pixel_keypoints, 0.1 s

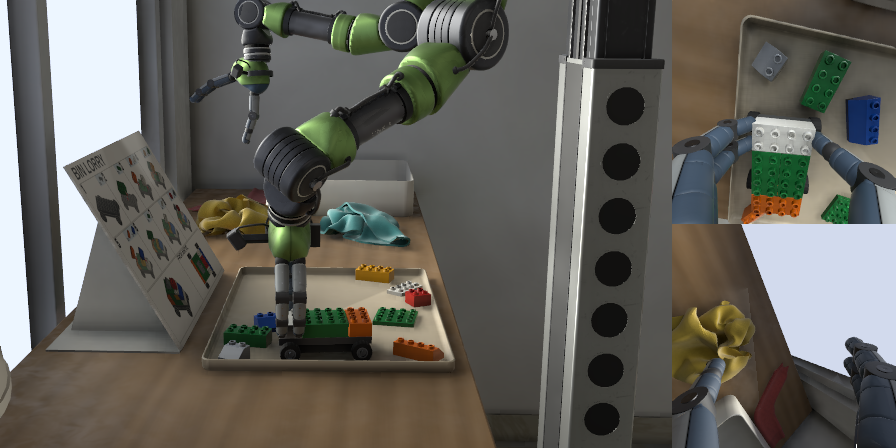R -253 -238 1988, -59 77 23, -77 -62 14, 126, tips 0 -75 146, 12 74 147, -12 74 147. L -65 130 1248, -2 98 19, -9 -19 98, 57, tips 0 36 144, 12 -38 146, -12 -38 146. Base. Camera 453, 1 -98 -22

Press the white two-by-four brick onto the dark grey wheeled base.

R416273499411369499361309499i500500500m500500500 L455523502454639497456659509t500466489i500530493m500530493 B500500500
